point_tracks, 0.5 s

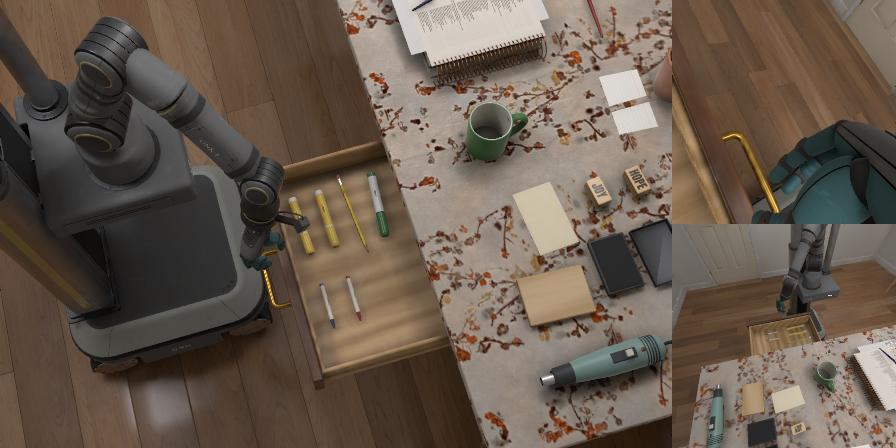R -115 55 1714, 38 22 90, -69 71 12, 25, tips 13 21 104, 18 58 105, 3 59 105. Camera 2372, -4 -35 -94
0: (241.2, 239.7, 1.606)
1: (280.3, 244.2, 1.712)
2: (263.4, 261.7, 1.717)
3: (0.013, 0.021, 0.104)
4: (0.018, 0.058, 0.105)
5: (0.003, 0.059, 0.105)

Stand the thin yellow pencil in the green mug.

0: (262.0, 218.7, 1.618)
1: (294.5, 221.6, 1.729)
2: (285.1, 244.4, 1.726)
4: (0.018, 0.058, 0.106)
